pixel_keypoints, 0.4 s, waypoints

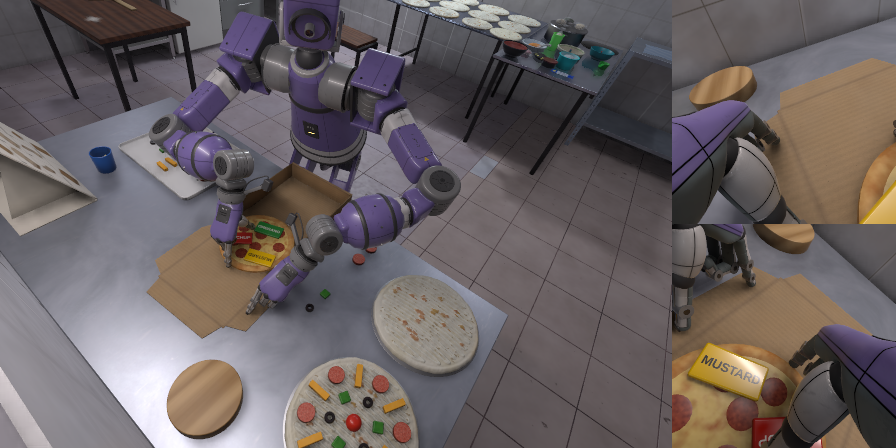R -249 54 911, 6 52 85, -39 79 -46, 72, tips 15 -12 123, 15 106 123, 6 44 74, -10 40 66. L -167 168 844, -37 50 78, 56 -55 62, 72, tips 16 13 123, 15 -105 124, 6 -43 74, -10 -40 66. Base. Camera 759, 12 -68 -72

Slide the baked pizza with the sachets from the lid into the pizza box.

R409473546429491538414529544t499500500i501495501m500500500r500500500 L442575504442586501418621506t498496501i500498499m500500500r500500500 B500500500
